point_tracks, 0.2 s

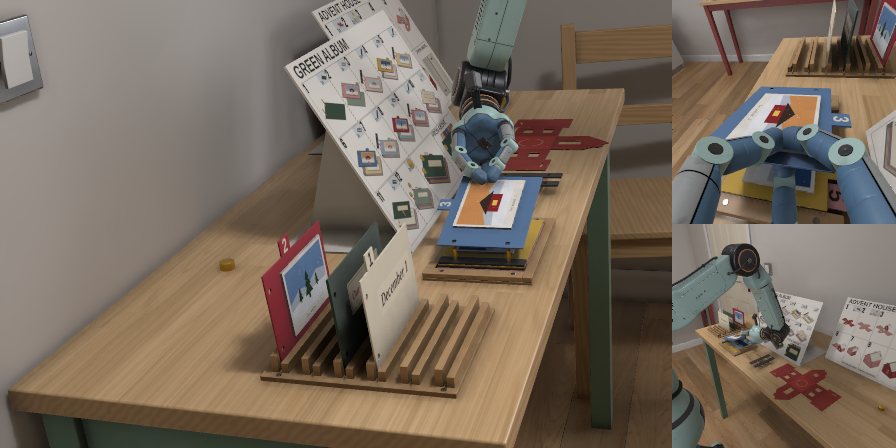R 206 -62 1295, -8 61 -79, -72 52 47, 0, tips 0 -7 145, 6 2 146, -9 6 147. Base. Camera 503, -11 -93 -35
0: (481.6, 130.7, 1.390)
1: (491.4, 173.6, 1.291)
2: (479.7, 181.5, 1.300)
3: (0.000, -0.007, 0.145)
4: (0.006, 0.002, 0.146)
5: (-0.009, 0.006, 0.147)
base: (0.000, 0.000, 0.000)

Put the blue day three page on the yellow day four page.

0: (482.1, 133.5, 1.390)
1: (497.3, 172.9, 1.287)
2: (475.0, 188.0, 1.305)
3: (0.000, 0.011, 0.134)
4: (-0.018, -0.010, 0.127)
5: (0.018, -0.010, 0.126)
